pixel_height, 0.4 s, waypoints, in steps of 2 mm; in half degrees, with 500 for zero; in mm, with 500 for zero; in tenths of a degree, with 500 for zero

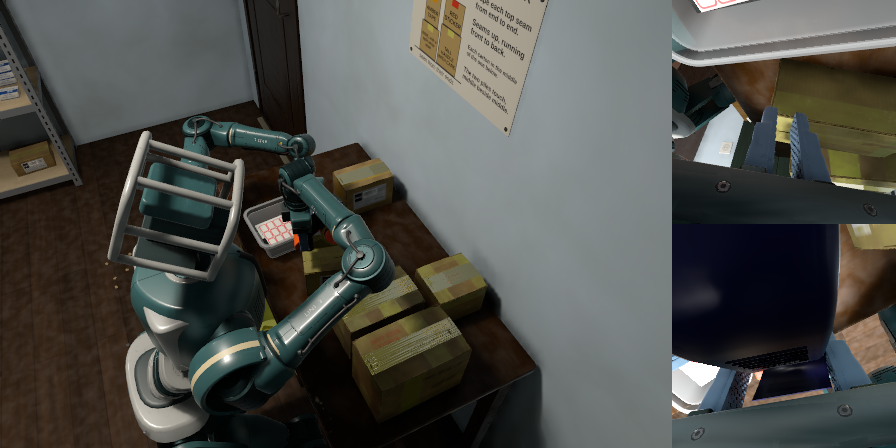R -100 945 842, 1 100 0, 13 0 -99, 58. L -102 999 946, 2 84 -55, 100 1 5, 14. Base. Camera 1895, -1 73 68, 100 2 0

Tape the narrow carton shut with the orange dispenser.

R300241465500500499490 L304221448500501500500 B501500500
